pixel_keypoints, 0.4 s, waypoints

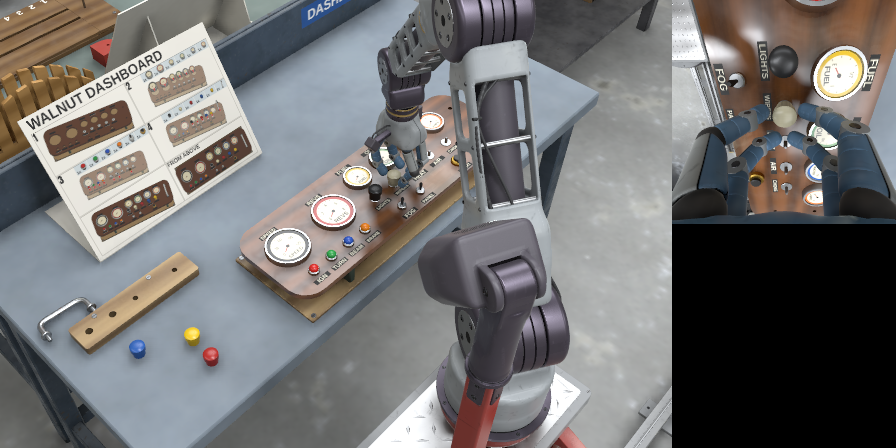R 123 -104 1560, 3 66 75, -72 -50 47, 31, tips 18 -23 146, 18 24 146, -18 11 146, -18 -11 146. Base. Camera 1184, 0 -67 -74

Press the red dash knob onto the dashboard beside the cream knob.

R562345493572426491548404495t500494501i500506500m500515500r500484500 B500500500
